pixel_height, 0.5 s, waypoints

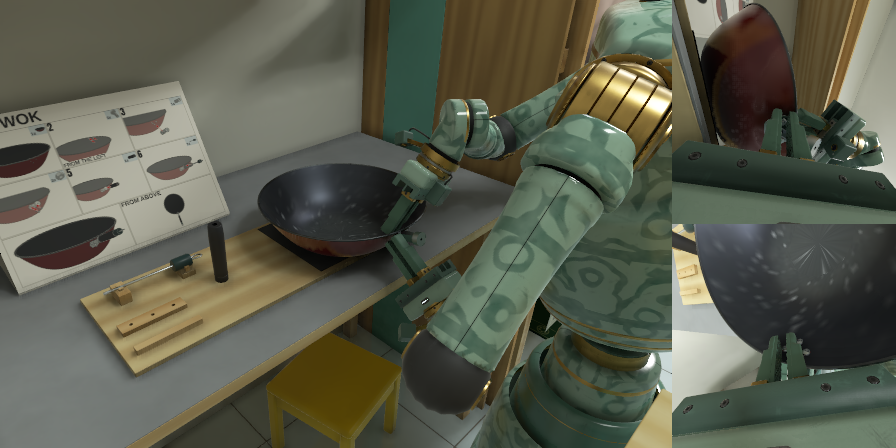R 99 439 750, -51 85 -12, 51 42 75, 9. L 106 459 727, -55 -56 62, 48 -82 -31, 8. Base. Camera 537, 0 50 87, 100 -1 0

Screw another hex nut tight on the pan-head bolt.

R390226098500500500498 L395244075536536460504 B500500500
